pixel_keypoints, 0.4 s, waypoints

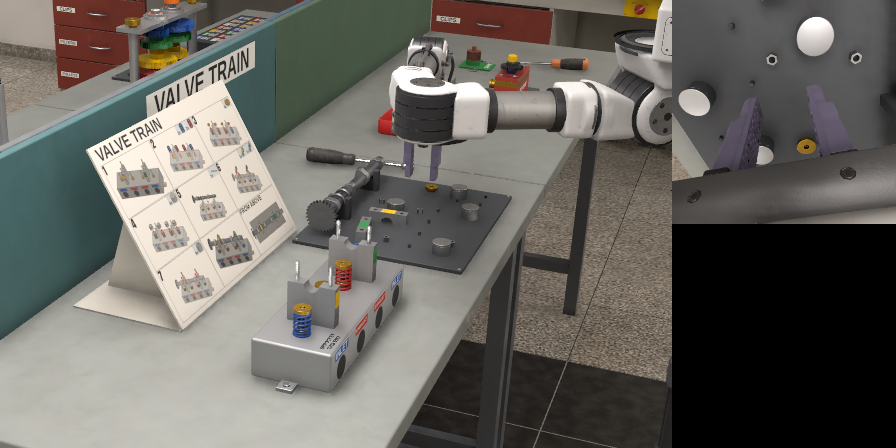R 160 -98 2098, -2 92 40, -93 -17 33, 38. Base. Camera 1671, 3 -92 -39

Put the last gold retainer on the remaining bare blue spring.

R599333549609423549581417548 B500500500
